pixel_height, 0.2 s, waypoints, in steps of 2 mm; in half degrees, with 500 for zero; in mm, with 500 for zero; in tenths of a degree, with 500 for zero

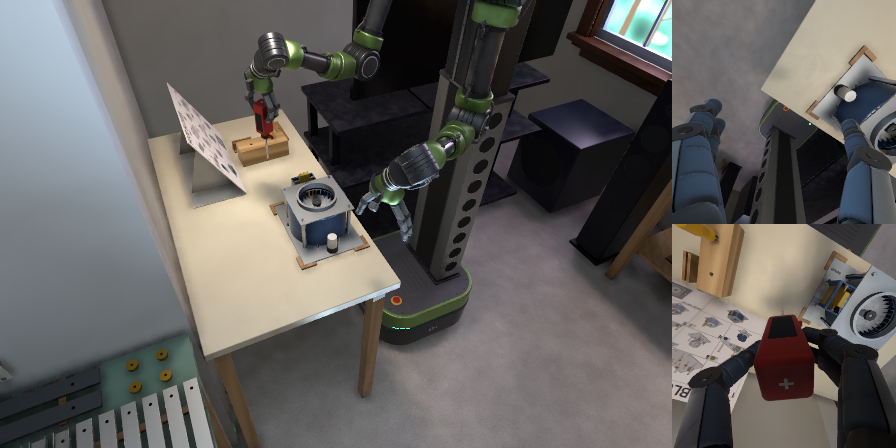R -225 748 1223, 0 100 1, 81 0 -59, 35, tips 0 -26 144, 12 26 147, -12 26 147. L 129 828 830, 0 100 0, -81 0 58, 126, tips 0 75 146, 12 -74 146, -12 -74 147. Base. Camera 1867, 0 71 70, 100 -1 0

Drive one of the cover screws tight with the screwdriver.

R270121568499481500485t500533485i500472489m500473490 L382221520500500500499t500500500i500500500m500500500 B500500500
